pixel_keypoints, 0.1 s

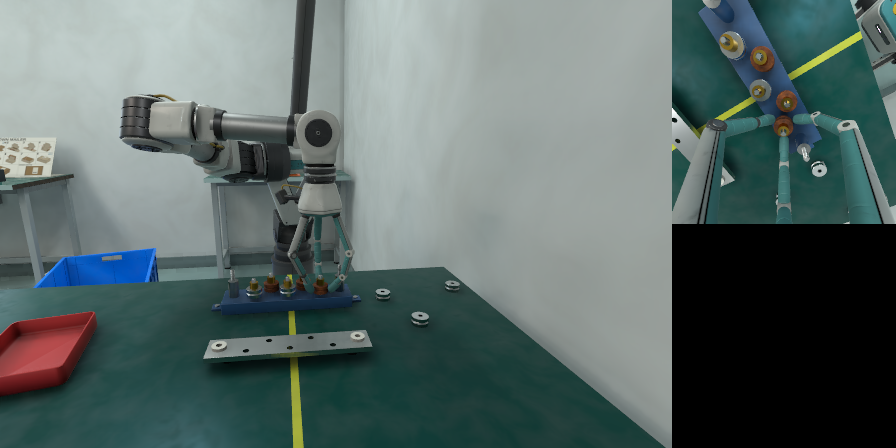R -30 119 720, 0 97 24, 79 -14 60, 32, tips 0 -22 200, 19 11 200, -19 11 200. Base. Camera 329, 0 -97 -24

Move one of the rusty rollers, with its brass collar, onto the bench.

R483502501475593505492586497t500504500i495497500m504498500 B500500500
